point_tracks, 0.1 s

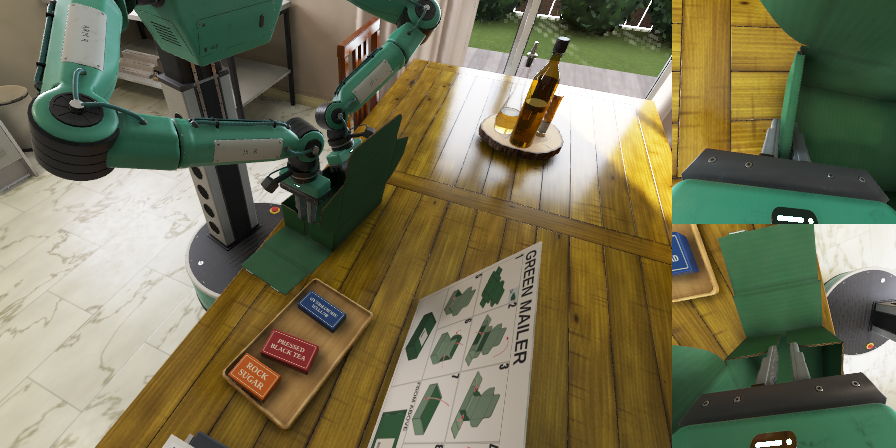R -70 -22 880, -1 71 71, -81 -42 41, 19. L 63 -111 1049, 35 83 43, -59 56 -58, 13. Base. Camera 688, 1 -71 -70
0: (303.2, 174.1, 0.795)
1: (312.1, 217.4, 0.872)
2: (299.7, 210.8, 0.888)
10: (342.3, 146.0, 0.997)
11: (353.6, 187.3, 1.039)
12: (359.9, 181.7, 1.058)
base: (0.000, 0.000, 0.000)

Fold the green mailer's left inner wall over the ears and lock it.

0: (303.2, 177.4, 0.801)
1: (309.0, 218.5, 0.882)
2: (302.6, 215.1, 0.890)
10: (342.2, 147.2, 0.999)
11: (353.8, 188.3, 1.041)
12: (360.1, 182.6, 1.060)
